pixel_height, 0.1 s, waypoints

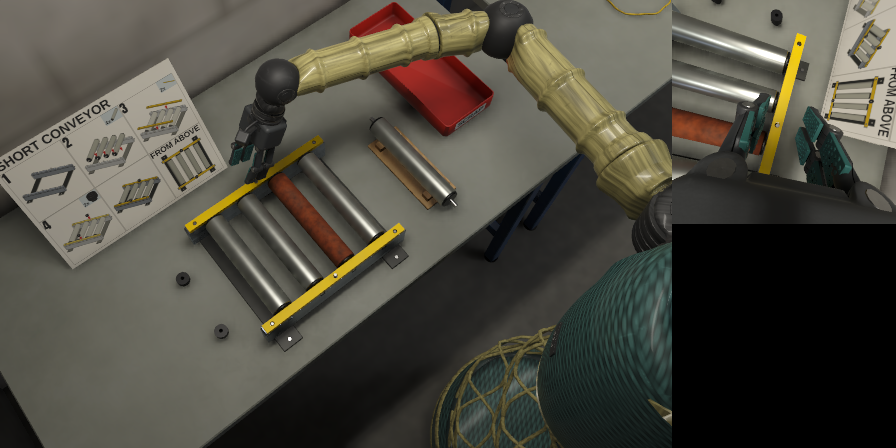R -194 1213 684, -34 90 -27, -62 0 78, 46. Base. Camera 1371, -1 91 41, 100 1 0

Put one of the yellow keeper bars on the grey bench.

R248165155501500500500 B500500500
